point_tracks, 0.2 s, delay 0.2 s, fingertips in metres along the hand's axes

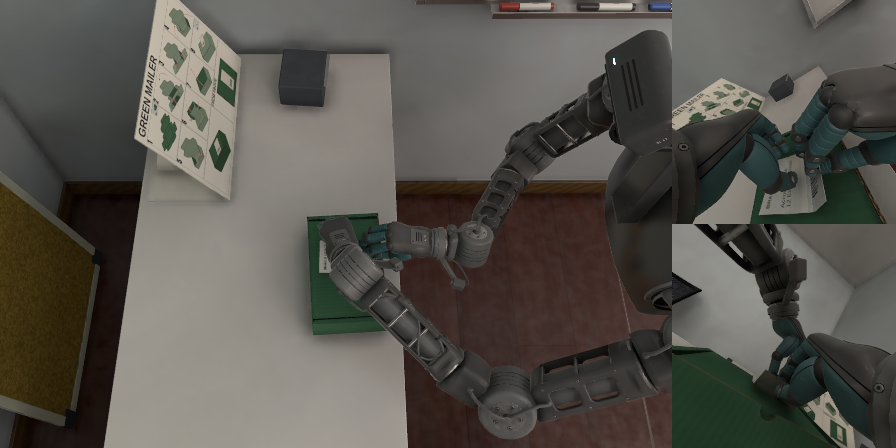R 61 61 1379, -82 23 53, -58 -37 -73, 0, tips 15 40 123, 21 51 125, 4 52 124, -13 48 122. L 11 45 1394, -4 29 96, 29 92 -27, 31, tips 16 -24 124, 21 -70 125, 4 -70 125, -13 -71 122. Base. Camera 2147, 0 -44 -90
0: (415.2, 239.9, 1.315)
1: (366.9, 253.8, 1.386)
2: (361.7, 250.5, 1.372)
3 thumb: (0.015, 0.040, 0.123)
4 index: (0.021, 0.051, 0.125)
5 middle: (0.004, 0.052, 0.124)
6 ring: (-0.013, 0.048, 0.122)
10: (343.5, 228.3, 1.280)
11: (343.8, 255.9, 1.387)
12: (336.6, 233.4, 1.401)
13 thumb: (0.016, -0.024, 0.124)
14 index: (0.021, -0.070, 0.125)
15 middle: (0.004, -0.070, 0.125)
16 ring: (-0.013, -0.071, 0.122)
base: (0.000, 0.000, 0.000)

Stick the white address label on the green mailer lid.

0: (415.6, 239.8, 1.315)
1: (367.3, 253.6, 1.386)
2: (362.1, 250.3, 1.371)
3 thumb: (0.015, 0.050, 0.120)
4 index: (0.020, 0.045, 0.122)
5 middle: (0.004, 0.050, 0.123)
6 ring: (-0.011, 0.044, 0.119)
10: (343.3, 231.1, 1.291)
11: (343.9, 258.6, 1.399)
12: (336.6, 235.8, 1.413)
13 thumb: (0.015, -0.024, 0.124)
16 ring: (-0.013, -0.070, 0.122)
